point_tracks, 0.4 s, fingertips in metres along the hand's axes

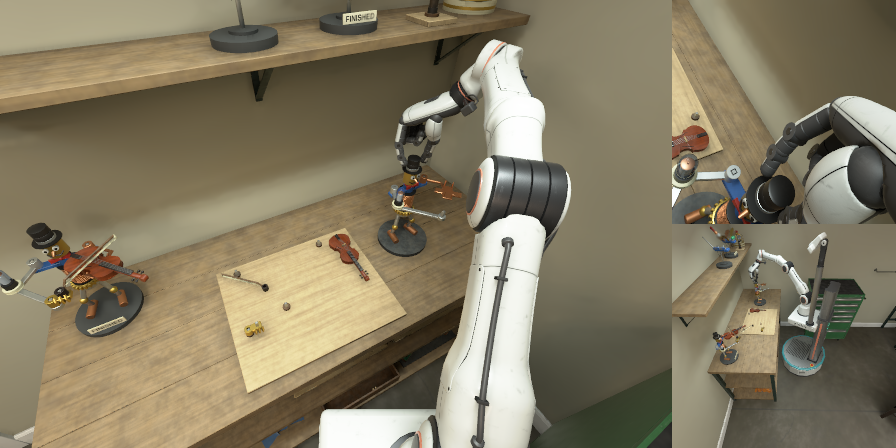R 222 -187 867, 2 72 70, -86 -35 38, 9, tips -1 44 176, 44 86 178, 10 63 98, -14 59 89, -31 57 80. Base. Head 0 45. Camera 803, 0 -71 -71
0: (420.4, 116.9, 0.783)
1: (417.7, 158.7, 0.861)
2: (408.0, 156.0, 0.872)
3 thumb: (-0.001, 0.044, 0.176)
4 index: (0.044, 0.086, 0.178)
5 middle: (0.010, 0.063, 0.098)
6 ring: (-0.014, 0.059, 0.089)
7 little: (-0.031, 0.057, 0.080)
base: (0.000, 0.000, 0.000)
head: (-0.001, 0.787)

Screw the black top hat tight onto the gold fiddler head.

0: (420.5, 116.9, 0.783)
1: (416.2, 158.3, 0.863)
2: (409.5, 156.4, 0.871)
3 thumb: (0.011, 0.055, 0.176)
4 index: (0.037, 0.075, 0.175)
5 middle: (0.010, 0.063, 0.097)
6 ring: (-0.014, 0.059, 0.088)
7 little: (-0.030, 0.057, 0.080)
